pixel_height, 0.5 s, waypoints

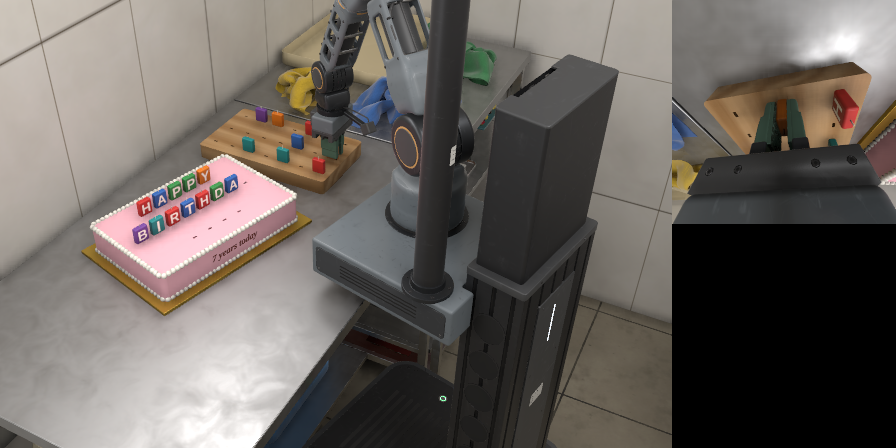R -12 1026 1609, 0 100 0, -48 0 -88, 11. Base. Camera 1082, 0 61 79, 100 0 0

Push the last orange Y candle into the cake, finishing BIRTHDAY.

R330119136500505500489 B500500500
